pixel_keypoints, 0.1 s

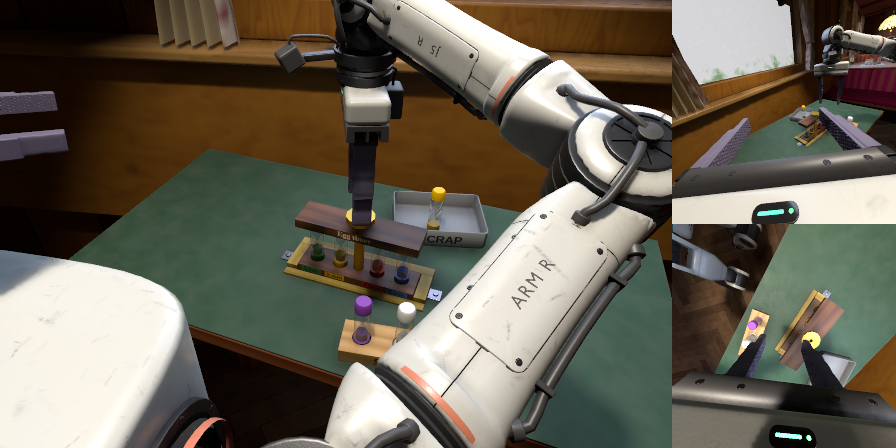R 31 -33 635, 0 80 60, -4 -60 80, 66. L -354 -129 581, 86 -20 47, 50 51 -70, 128. Base. Camera 563, 0 -80 -60

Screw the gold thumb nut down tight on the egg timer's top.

done
